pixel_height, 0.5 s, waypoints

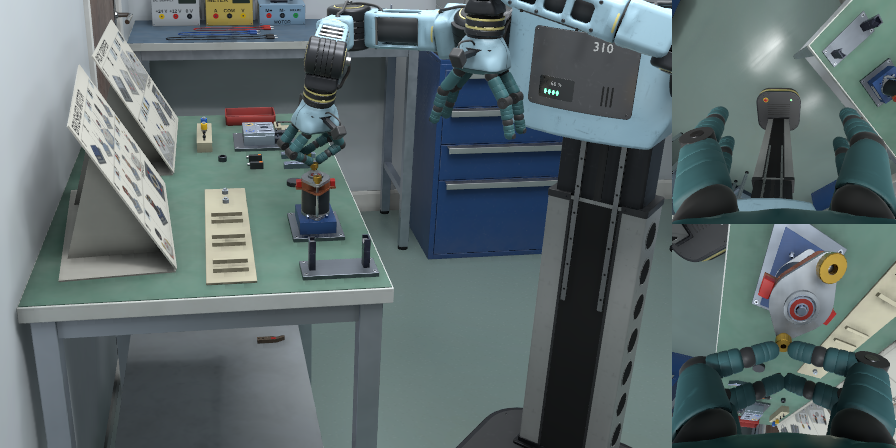R -44 544 1551, -14 97 21, -84 0 -55, 6, tips 19 -12 107, 19 11 108, -19 6 108, -19 -6 108. L 229 384 1310, 0 100 0, -80 0 60, 112, tips 19 66 131, 19 -66 131, -19 -66 131, -19 66 131. Base. Camera 657, 1 40 92, 100 -2 0

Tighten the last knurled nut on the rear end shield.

R318164107501606500496t500501500i500497500m500497498r500503498 L476120273 B500500500
